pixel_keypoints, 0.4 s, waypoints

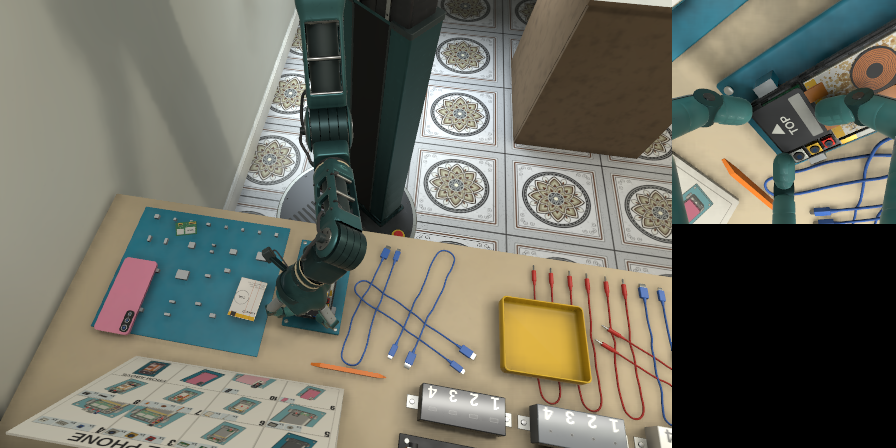R -57 169 855, 1 50 87, 95 -27 14, 52, tips 0 -35 139, 29 17 139, -30 17 139. Base. Camera 860, -1 -48 -88

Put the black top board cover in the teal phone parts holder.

R468592505457630506486618504t500505498i496498498m504498497 B500500500
